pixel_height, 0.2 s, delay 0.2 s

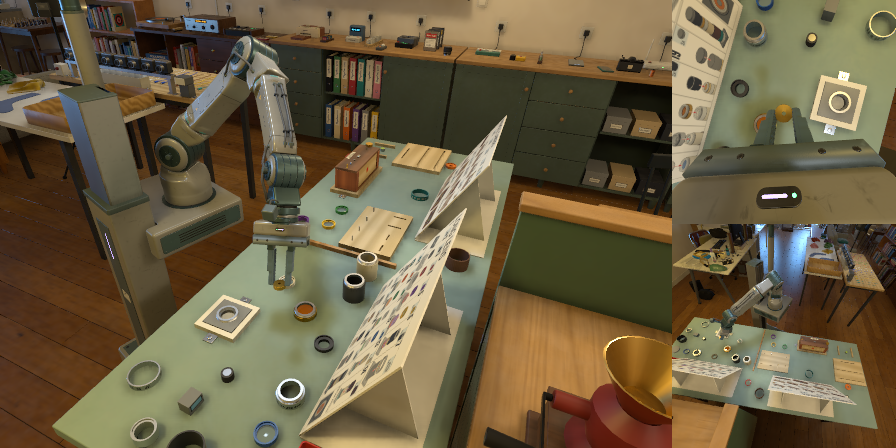R -107 571 669, -4 88 -47, -100 0 9, 23. Base. Camera 680, 1 54 84, 100 -2 0

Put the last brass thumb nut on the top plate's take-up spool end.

R295246119500496501490 B500500500
